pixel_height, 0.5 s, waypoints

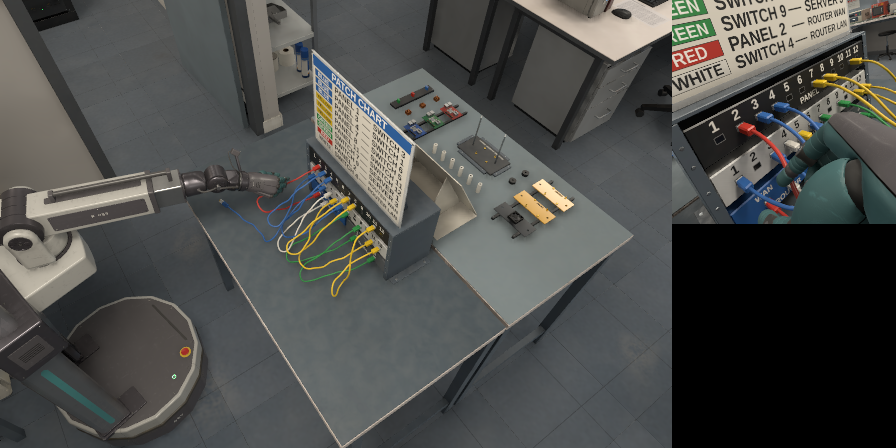R -180 1211 1089, 43 58 69, 87 -8 -48, 9, tips 16 28 122, 15 68 122, 7 36 87, -9 32 79, -18 33 70. Base. Camera 1400, 0 80 59, 100 0 0

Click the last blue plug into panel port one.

R258189133482434500501t500499500i499500500r500500499l500500500 B500500500
